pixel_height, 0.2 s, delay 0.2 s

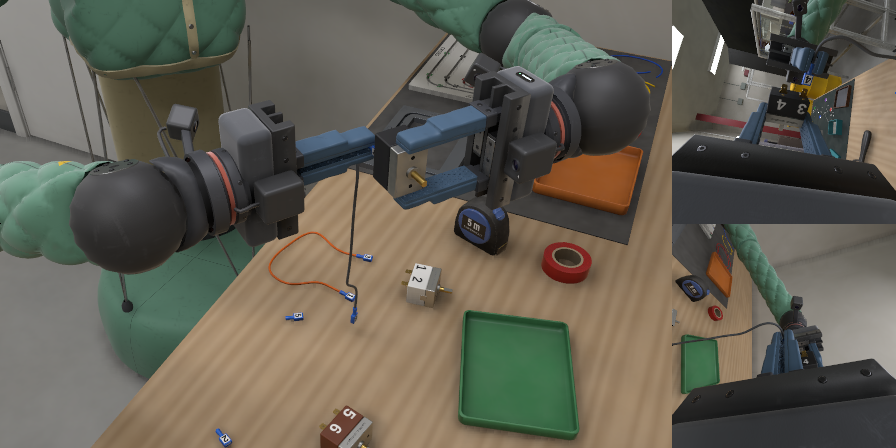R 21 341 528, 87 0 49, 1 -100 -1, 4. L 63 327 472, -87 0 -48, 0 100 -1, 44. Camera 643, 0 63 77, 100 0 0

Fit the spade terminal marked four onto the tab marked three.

R359145303500500500496 L412168316500500500490
